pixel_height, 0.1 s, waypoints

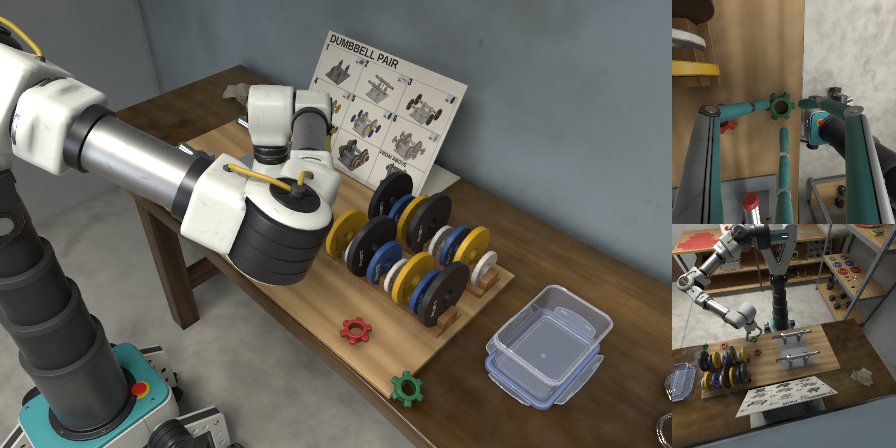R -123 730 742, -5 99 -16, -97 -8 -23, 50, tips 0 -32 200, 27 16 199, -27 16 199. Base. Camera 797, 0 66 75, 100 0 0

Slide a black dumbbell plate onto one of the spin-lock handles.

R272251072499500500499t500500500i500500500m500500500 B500500500
